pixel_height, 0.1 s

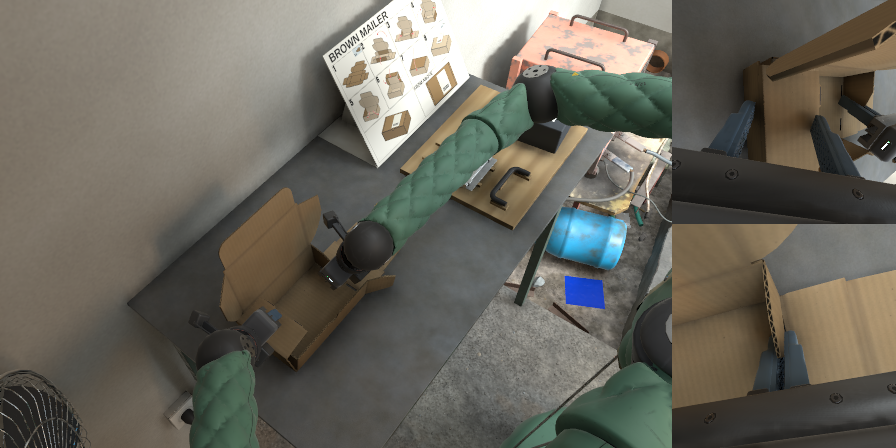R -68 1023 670, -37 87 32, 65 0 76, 4. L -193 964 511, 10 76 64, 71 -51 49, 59. Camera 1041, -5 79 61, 100 6 0

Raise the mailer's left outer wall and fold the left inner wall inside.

R331274009499499499501 L267325071495494513499
